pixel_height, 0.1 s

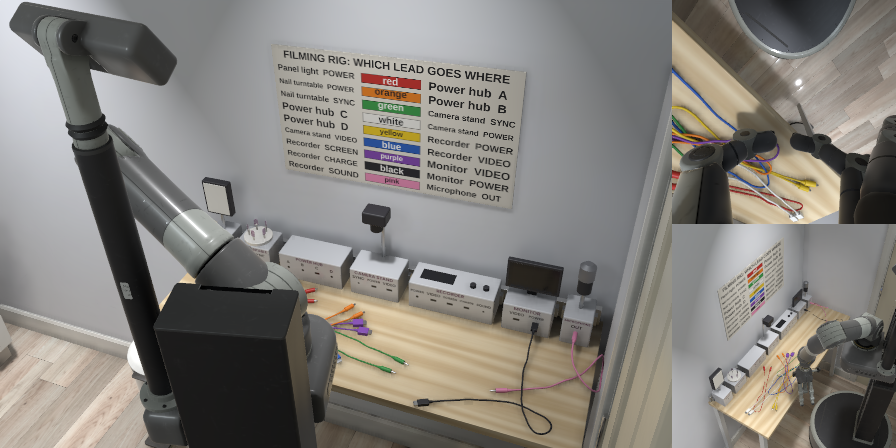R -296 1259 1228, -7 100 7, -92 -4 -38, 15, tips 0 -21 158, 30 124 157, 0 18 160, -30 118 163. Base. Camera 1312, -3 59 81, 100 6 0

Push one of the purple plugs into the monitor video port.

R245347051500500500501t500500499i500501500m500500500r500504496 B500500500
